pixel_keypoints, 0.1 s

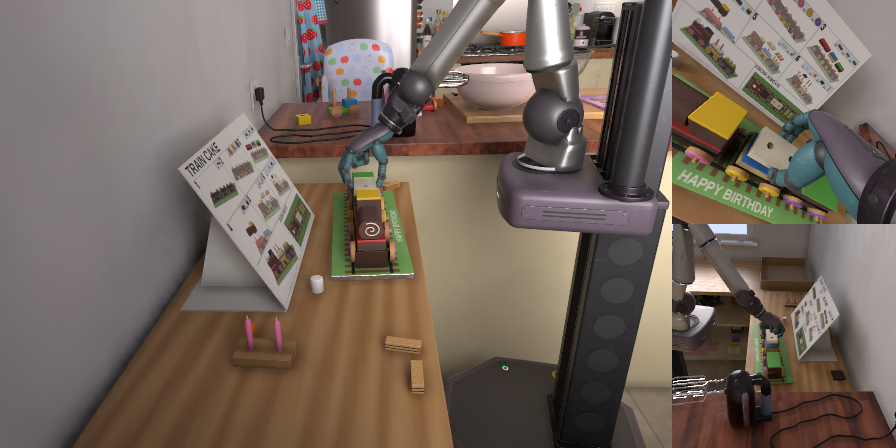R 64 -95 1156, 2 92 40, -100 1 2, 46, tips 16 14 124, 23 76 125, 6 76 126, -10 41 60, -21 40 54. Base. Camera 494, -4 -91 -40

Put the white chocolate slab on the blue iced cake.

R527364505539440505516442505t500506499i500497500m500496500r500500501l501499501 B500500500
